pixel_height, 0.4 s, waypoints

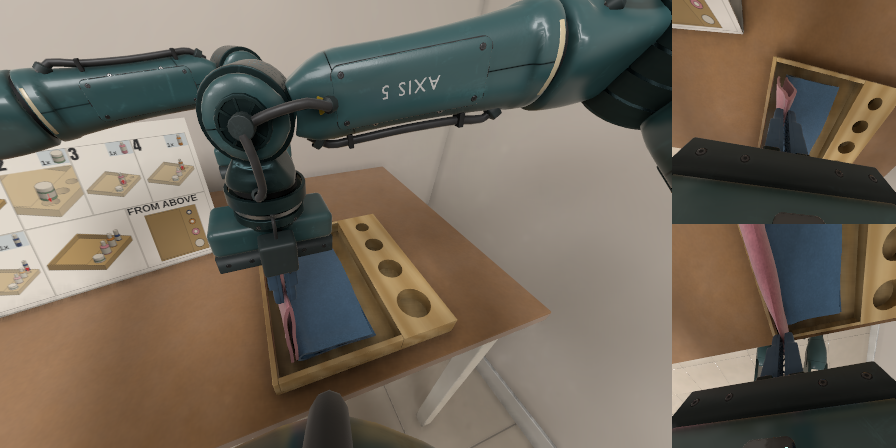R -65 252 191, -2 100 -1, 95 2 32, 4. L -131 248 378, -1 100 0, 95 1 33, 4. Base. Camera 404, 0 61 79, 100 0 0

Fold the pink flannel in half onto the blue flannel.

R321300104497500511496 L292220108497500511496 B500501500
